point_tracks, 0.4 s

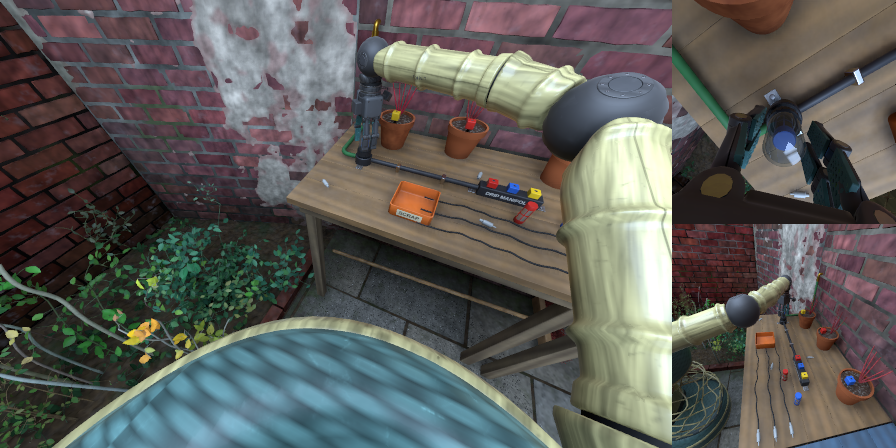R 100 -287 764, 0 65 76, 29 72 -63, 56. Camera 477, 0 -65 -76
0: (368.0, 101.5, 0.673)
1: (360.3, 133.7, 0.788)
2: (368.5, 144.5, 0.740)

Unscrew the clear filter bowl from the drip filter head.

0: (368.2, 101.3, 0.673)
1: (369.3, 134.1, 0.785)
2: (359.1, 143.8, 0.743)
